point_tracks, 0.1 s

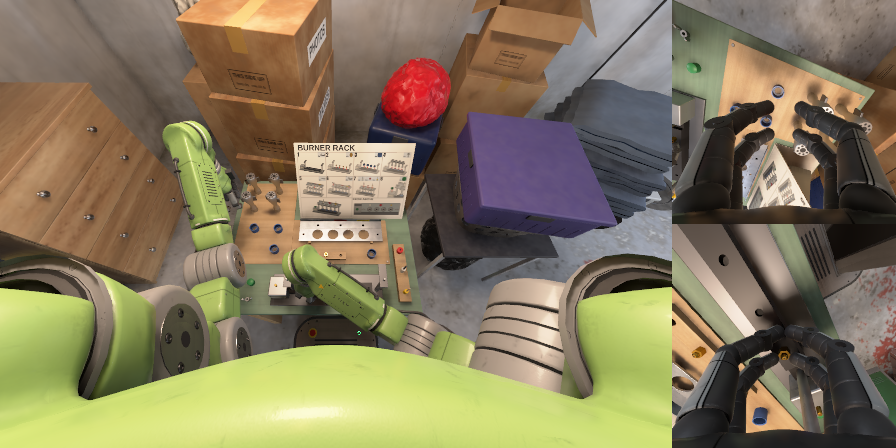R -77 212 739, 0 47 88, -48 77 -41, 0, tips 18 -7 145, 18 9 145, -18 14 145, -18 -14 146. L -341 -75 740, 0 46 89, -34 -83 44, 22, tips 18 19 146, 18 -19 146, -18 -19 146, -18 19 146. Base. Head 0 62. Camera 809, 0 -47 -88
0: (307.8, 278.0, 0.633)
1: (313.3, 284.6, 0.743)
2: (310.1, 290.0, 0.735)
3: (0.018, -0.007, 0.145)
4: (0.018, 0.009, 0.145)
5: (-0.018, 0.014, 0.145)
6: (-0.018, -0.014, 0.146)
10: (214.6, 176.8, 0.634)
11: (231.0, 195.4, 0.750)
12: (232.7, 205.3, 0.731)
13: (0.018, 0.019, 0.146)
14: (0.018, -0.019, 0.146)
15: (-0.018, -0.019, 0.146)
16: (-0.018, 0.019, 0.146)
base: (0.000, 0.000, 0.000)
head: (-0.002, 1.083)

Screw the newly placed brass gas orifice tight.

0: (308.7, 275.6, 0.637)
1: (312.9, 280.5, 0.750)
2: (312.1, 289.9, 0.735)
3: (0.018, -0.015, 0.145)
4: (0.018, 0.015, 0.145)
5: (-0.018, 0.020, 0.145)
6: (-0.018, -0.020, 0.146)
10: (214.6, 176.8, 0.634)
11: (231.0, 195.3, 0.750)
12: (232.7, 205.3, 0.731)
